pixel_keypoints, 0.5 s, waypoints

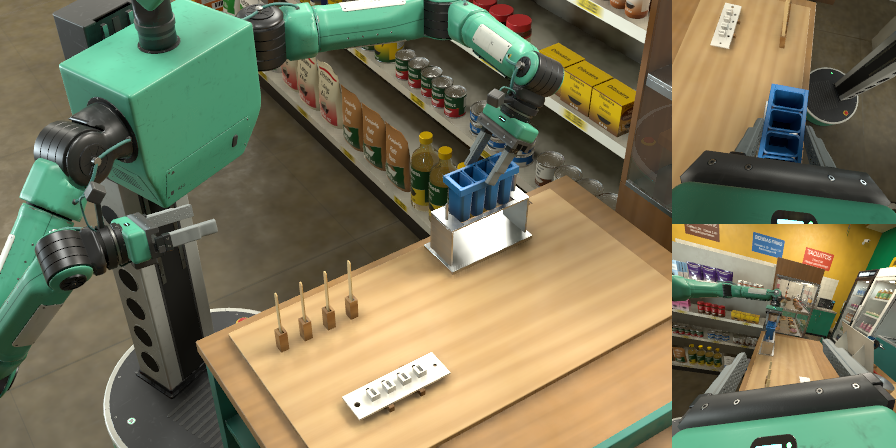R -218 -7 1485, 88 -29 37, 44 21 -88, 110. L 280 -104 1826, -45 83 33, -50 -54 68, 58. Base. Camera 1316, -5 -76 -64

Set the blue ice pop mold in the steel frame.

R286526500347480500373505500 L674373520631438518653466521 B500500500
